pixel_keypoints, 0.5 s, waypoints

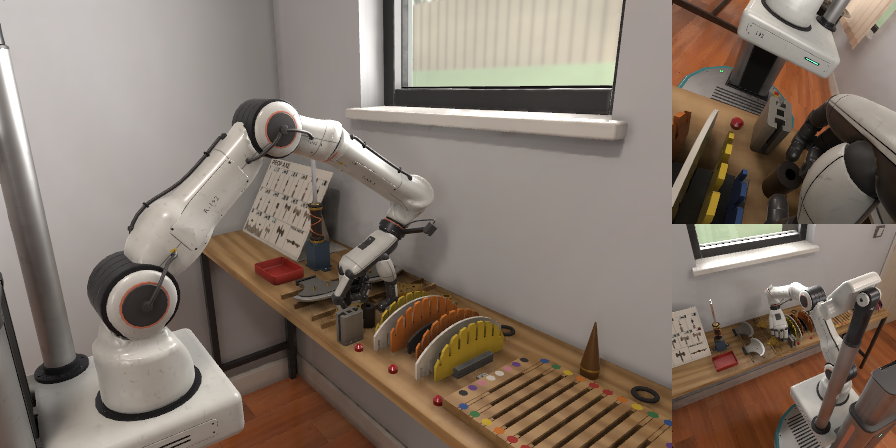R 73 209 1124, 7 98 19, -95 13 -30, 28, tips 23 32 155, 24 101 156, 9 62 106, -14 57 94, -31 55 84. Base. Camera 555, -4 -96 -29

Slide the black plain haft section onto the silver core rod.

R528559500538632498523636502t501507500i501490500m500500500r500500500l500500500 B500500500
